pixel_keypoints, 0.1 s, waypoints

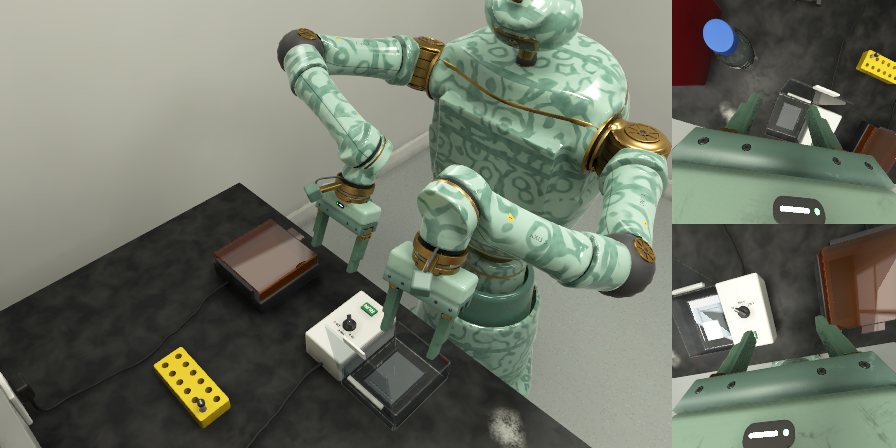R -2 53 1060, -24 85 46, -69 -49 53, 84. L 104 154 796, -20 87 45, -79 -42 45, 65. Camera 922, 0 -73 -68

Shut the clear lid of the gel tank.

R514457501518563501479520501 L564544522518628519566673520
